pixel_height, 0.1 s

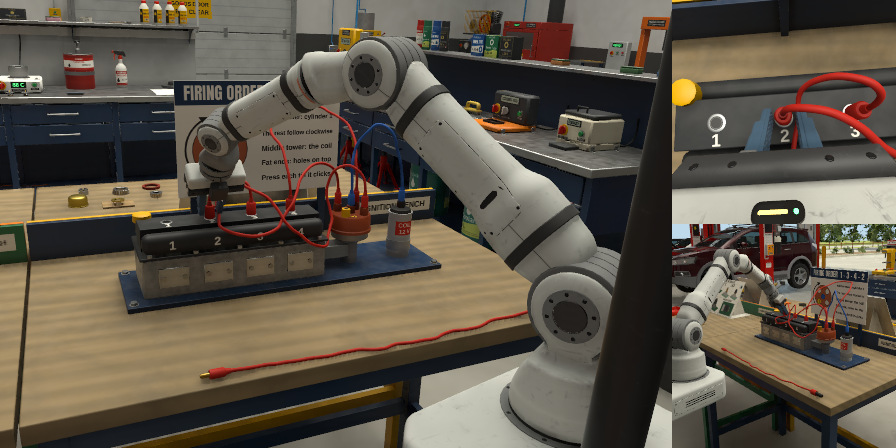R -247 385 1207, -22 82 53, 91 -2 41, 27. Base. Camera 559, 1 32 95, 100 -4 0

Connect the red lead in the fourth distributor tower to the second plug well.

R212207179499501500507
